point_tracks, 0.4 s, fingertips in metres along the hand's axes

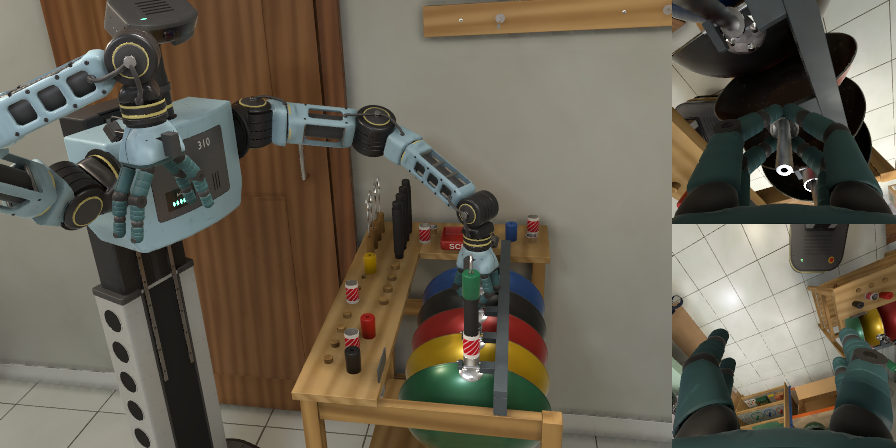R -243 -15 959, 8 91 41, 58 -37 72, 112, tips 19 -66 131, 19 66 131, -19 66 131, -19 -66 131. L 315 169 1508, 8 91 40, 78 20 -60, 0, tips 20 6 129, 19 -9 130, -19 -9 130, -19 10 130. Base. Camera 847, -8 -91 -40
0: (147.4, 130.7, 0.911)
1: (126.7, 230.0, 0.911)
2: (197.5, 196.3, 1.007)
3 thumb: (0.019, -0.066, 0.131)
4 index: (0.019, 0.066, 0.131)
5 middle: (-0.019, 0.066, 0.131)
6 ring: (-0.019, -0.066, 0.131)
10: (476.2, 250.7, 1.460)
11: (480.2, 300.0, 1.502)
12: (472.1, 297.6, 1.514)
13 thumb: (0.020, 0.006, 0.129)
14 index: (0.019, -0.009, 0.130)
15 middle: (-0.019, -0.009, 0.130)
16 ring: (-0.019, 0.010, 0.130)
base: (0.000, 0.000, 0.000)

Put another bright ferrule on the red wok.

0: (147.7, 130.7, 0.911)
1: (127.0, 230.0, 0.911)
2: (197.8, 196.3, 1.007)
10: (476.3, 250.2, 1.459)
11: (488.1, 301.8, 1.490)
12: (464.5, 294.9, 1.525)
13 thumb: (0.019, 0.029, 0.131)
14 index: (0.019, -0.029, 0.132)
15 middle: (-0.019, -0.029, 0.132)
16 ring: (-0.019, 0.029, 0.131)
